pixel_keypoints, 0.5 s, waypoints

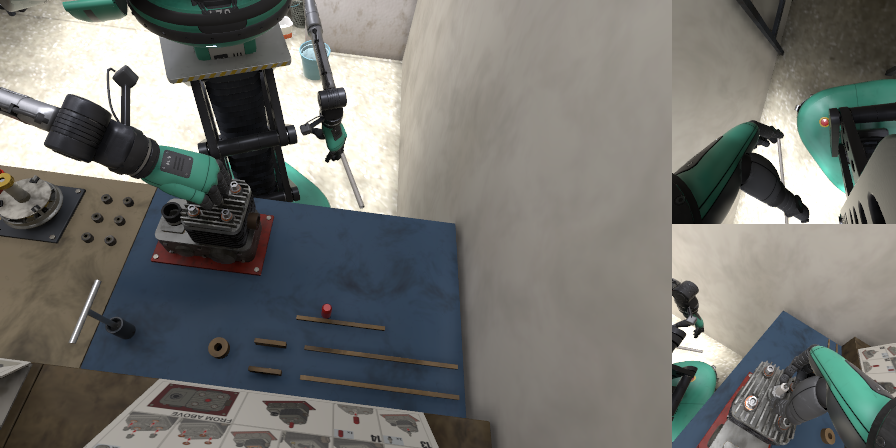R -220 -61 634, -7 30 95, 100 9 4, 13, tips 15 27 125, 15 66 126, 6 44 74, -10 40 66, -22 39 59. L -55 -252 1149, -49 -7 87, -57 -73 -37, 96, tips 15 12 123, 21 -106 124, 4 -106 125, -13 -107 122, -28 -104 102. Base. Camera 1522, 6 -48 -87

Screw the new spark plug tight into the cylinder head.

R365404502367453495385443507t501500500i500500500m500500501r500500501l500500500 L500372501 B500500500
